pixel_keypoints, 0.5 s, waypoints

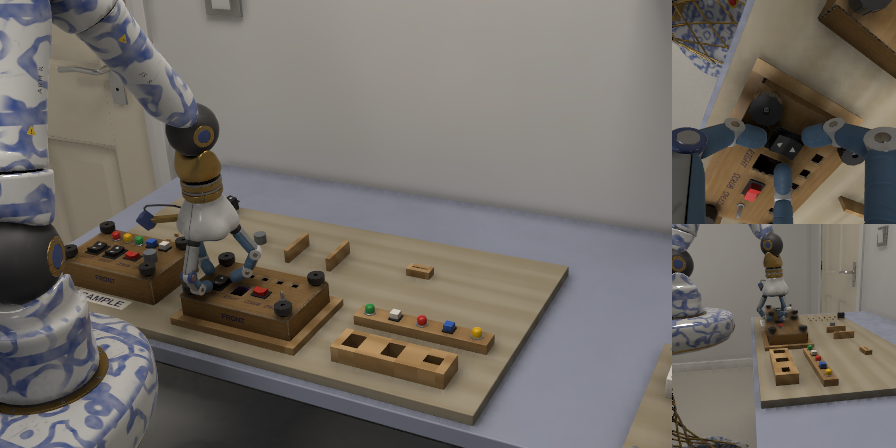R -180 88 1430, 8 87 48, 48 -46 75, 37, tips 0 -26 132, 23 13 133, -24 13 133. Base. Camera 766, -7 -90 -44

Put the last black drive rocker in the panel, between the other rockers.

R367455491368575490391545493t500499500i500500500m501501499 B500500500
